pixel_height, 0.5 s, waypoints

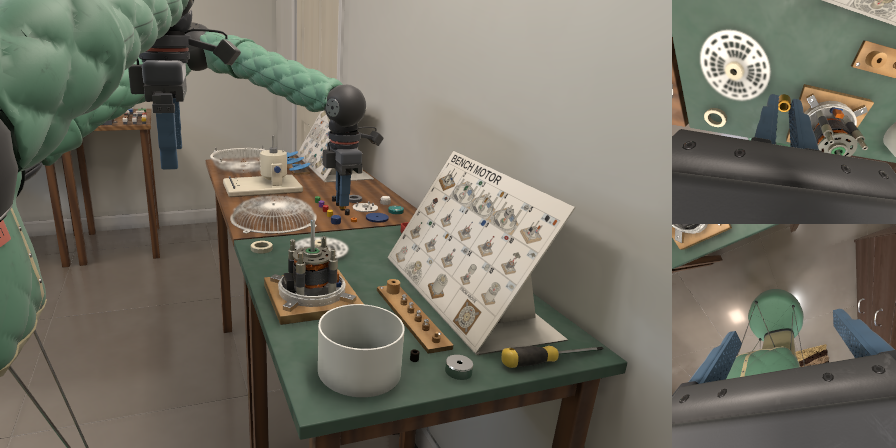R -224 171 733, 0 100 0, 22 0 -98, 110. L 25 372 1149, 0 100 0, 30 0 -95, 15. Camera 540, 1 35 94, 100 -3 0

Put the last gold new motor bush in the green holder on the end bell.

R171149369 L312197222500500500486
